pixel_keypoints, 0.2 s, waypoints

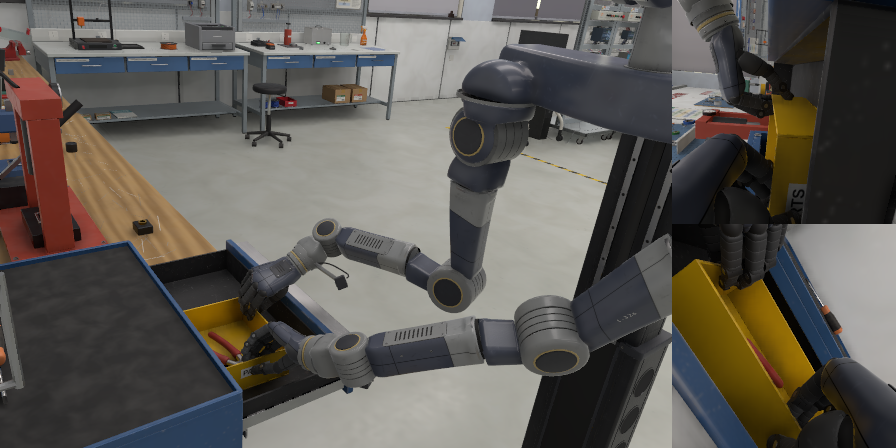R -180 195 1202, -53 77 37, -60 -3 -80, 0, tips 15 40 124, 19 53 125, 4 51 124, -12 50 121, -28 49 109. L -149 266 1041, -80 54 26, 19 64 -75, 0, tips 15 -40 123, 20 -53 124, 4 -52 125, -12 -51 122, -28 -51 109. Camera 729, 8 -91 -41

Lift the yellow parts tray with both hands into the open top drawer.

R443574500420634499413635499t501509497i501495498m500499499r500498499l501500500 L471665501422720499420702503t500492497i500504499m500502499r500502499l500500500
